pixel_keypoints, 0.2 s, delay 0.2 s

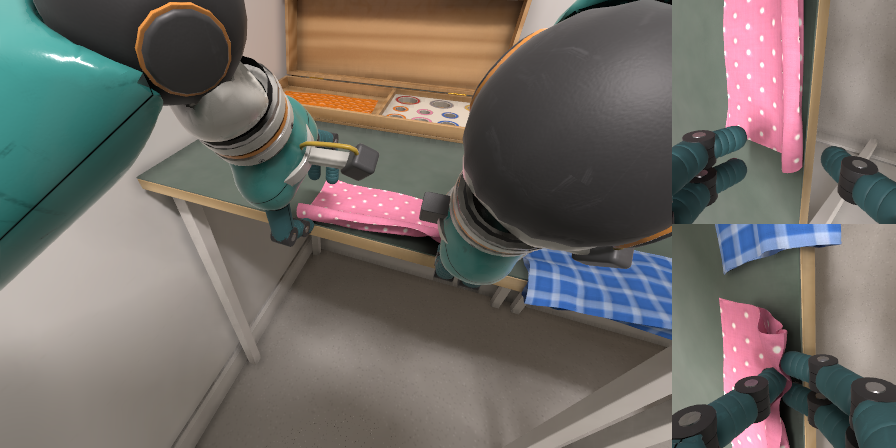R 134 23 319, 22 22 95, -28 95 -15, 0, tips 0 -7 147, 12 6 148, -12 6 149. L -26 -30 339, 20 24 95, -29 94 -17, 47, tips 0 33 146, 12 -32 147, -12 -32 146. Base. Head 10 42. Camera 262, 0 -74 -67

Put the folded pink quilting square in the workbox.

R659447493627495495623520492t500513494i500491496m500489495 L434385500469498501484424499t500500500i500499500m500500501
